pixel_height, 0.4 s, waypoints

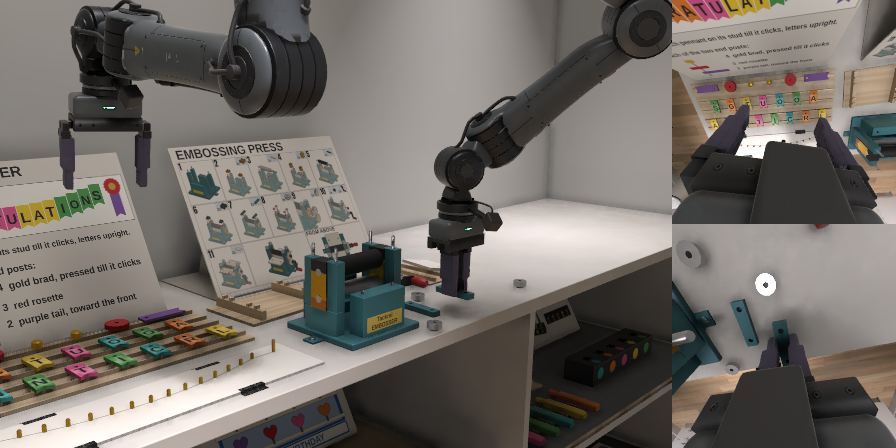R 208 372 1290, 0 100 0, 75 0 67, 17. L -337 160 1120, -7 99 7, 88 3 46, 94. Base. Camera 413, 0 20 98, 100 -1 0

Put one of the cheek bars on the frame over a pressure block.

R447231141500500500484 L105177253 B500500500
